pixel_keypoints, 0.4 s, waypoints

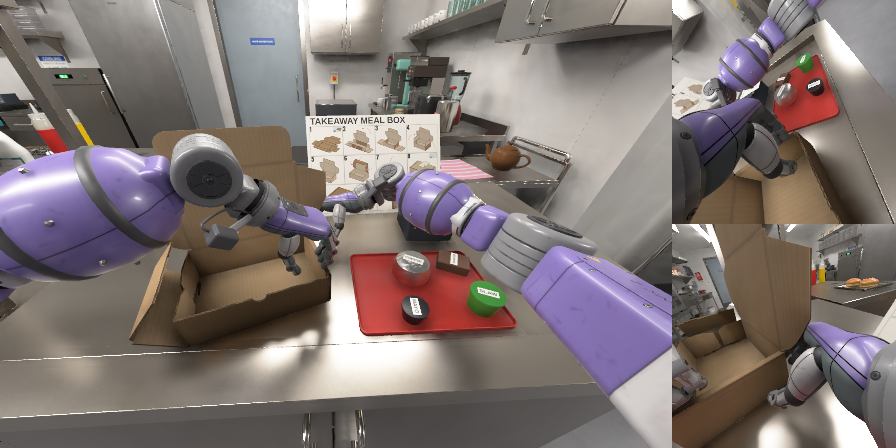R -51 32 530, -44 89 -6, -85 -40 35, 56, tips 15 12 124, 21 84 126, 4 82 125, -13 83 121. L -46 73 399, -1 77 64, -92 24 -31, 34, tips 15 -22 124, 21 -72 126, 4 -71 125, -12 -71 122. Base. Head -14 34. Camera 1273, 0 -83 -56

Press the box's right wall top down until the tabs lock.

R500452502490528504466510499t500500500i501494499r500500500 L470490528457575517489561522t500500500i501494500m500500500r500500500 B500500500
